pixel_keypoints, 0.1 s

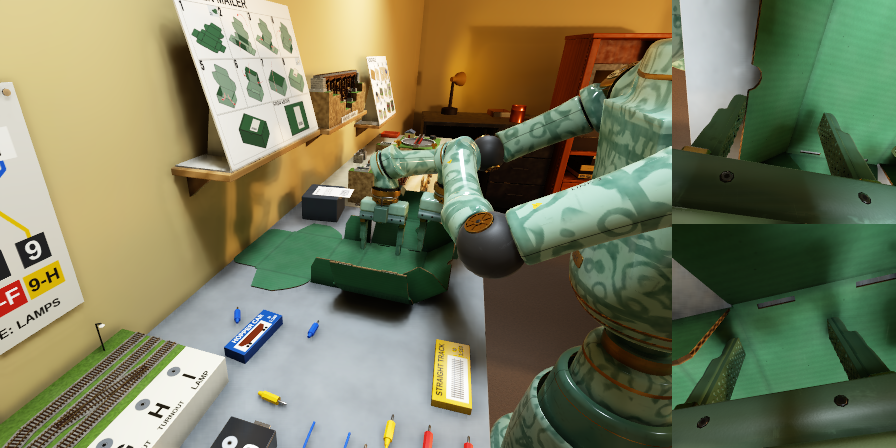R 113 58 952, -5 95 31, 94 15 -30, 79. L 230 56 846, -7 90 43, -94 -21 28, 69. Base. Camera 465, 1 -91 -42

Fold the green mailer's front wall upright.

R548470504524533505564543502 L620472499589537498624551503 B500500500
